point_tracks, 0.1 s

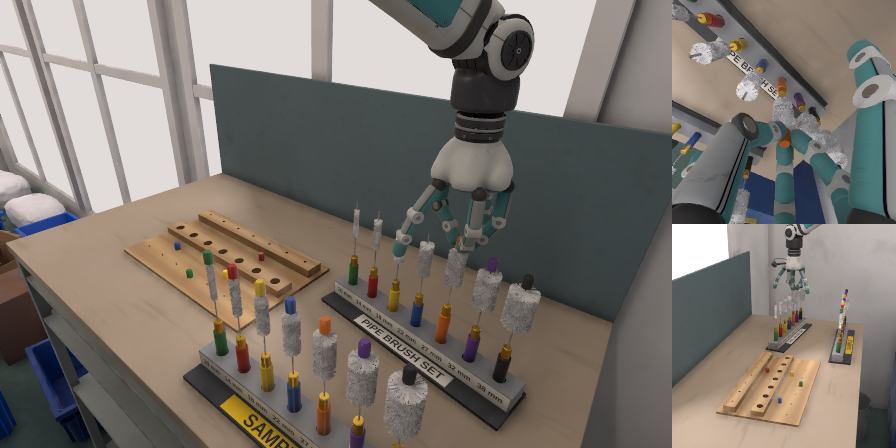R 178 23 571, 0 89 45, 54 38 -75, 6, tips 0 -9 144, 89 -29 145, 9 8 146, -6 10 146, -89 -29 145. Base. Camera 517, 2 -88 -47
0: (472.7, 158.2, 0.517)
1: (452.6, 235.3, 0.581)
2: (466.9, 242.9, 0.561)
3: (0.000, -0.009, 0.144)
4: (0.089, -0.029, 0.145)
5: (0.009, 0.008, 0.146)
6: (-0.006, 0.010, 0.146)
7: (-0.089, -0.029, 0.145)
base: (0.000, 0.000, 0.000)

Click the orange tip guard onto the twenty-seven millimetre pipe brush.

0: (472.8, 156.5, 0.516)
1: (454.2, 234.9, 0.577)
2: (465.1, 240.6, 0.562)
3: (0.000, 0.006, 0.135)
4: (0.088, -0.028, 0.146)
5: (-0.003, -0.004, 0.136)
6: (0.002, -0.004, 0.136)
7: (-0.088, -0.029, 0.145)
